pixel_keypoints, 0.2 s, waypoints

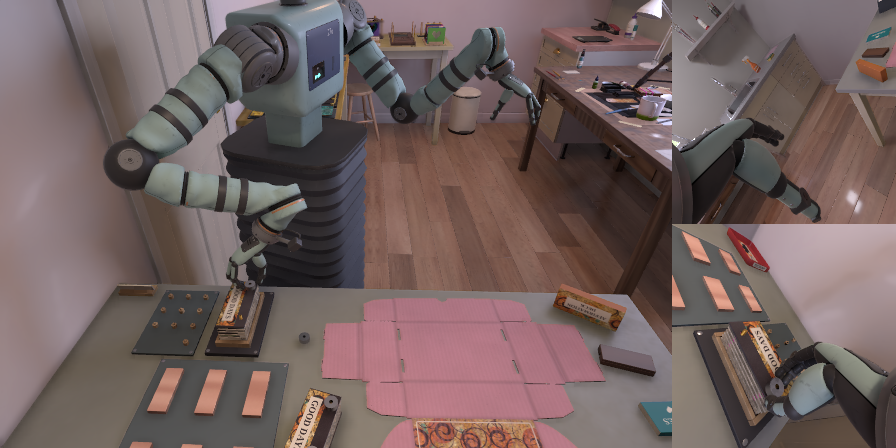R -188 128 914, 2 82 57, -95 19 -24, 25, tips 13 21 104, 20 59 105, 5 59 105. L 467 -277 1096, 2 82 57, -92 -21 34, 81, tips 13 10 103, 18 -89 104, 3 -90 105. Base. Camera 1519, -3 -82 -57

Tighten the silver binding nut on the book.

R406521501423582500406589502t500502500i500498500m500496500 L685272500655339500695346500 B500500500
